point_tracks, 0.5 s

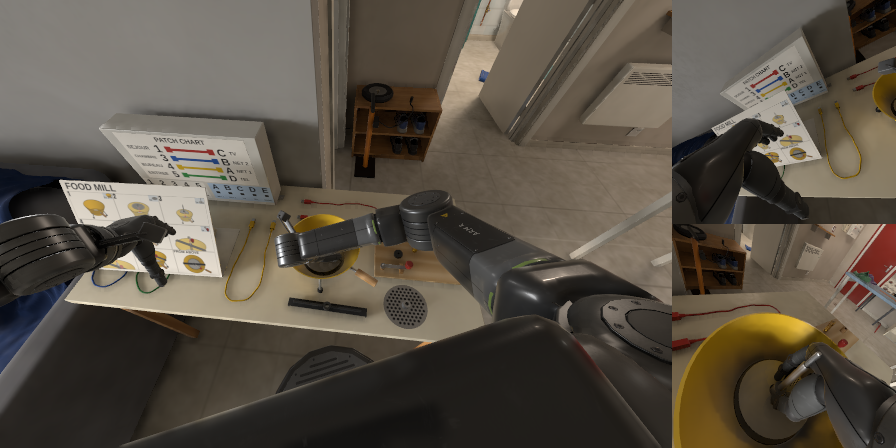R -39 90 766, -11 41 91, 89 -36 28, 18, tips 16 28 125, 25 61 126, 7 62 125, -10 42 58, -22 41 52. L -350 62 495, 0 58 81, 27 78 -56, 96, tips 15 12 123, 21 -106 124, 4 -106 125, -13 -107 122, -28 -104 102. Base. Head -16 54. Camera 1467, 0 -58 -81
0: (325.7, 238.0, 0.658)
1: (317.2, 253.8, 0.761)
2: (328.1, 249.1, 0.771)
3: (0.016, 0.028, 0.125)
4: (0.025, 0.061, 0.126)
5: (0.007, 0.062, 0.125)
6: (-0.010, 0.042, 0.058)
7: (-0.022, 0.041, 0.052)
10: (121.9, 218.3, 0.398)
11: (160.2, 279.3, 0.463)
12: (167.2, 230.7, 0.528)
13: (0.015, 0.012, 0.123)
14: (0.021, -0.106, 0.124)
15: (0.004, -0.106, 0.125)
16: (-0.013, -0.107, 0.122)
17: (-0.028, -0.104, 0.102)
base: (0.000, 0.000, 0.000)
head: (-0.273, 0.947)

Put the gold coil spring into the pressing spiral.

0: (325.4, 223.9, 0.604)
1: (312.9, 244.3, 0.704)
2: (330.6, 236.8, 0.721)
3: (0.015, 0.020, 0.125)
4: (0.024, 0.073, 0.126)
5: (0.006, 0.073, 0.125)
6: (-0.010, 0.040, 0.062)
7: (-0.021, 0.039, 0.055)
10: (121.9, 218.3, 0.397)
11: (160.2, 279.3, 0.463)
12: (167.2, 230.6, 0.528)
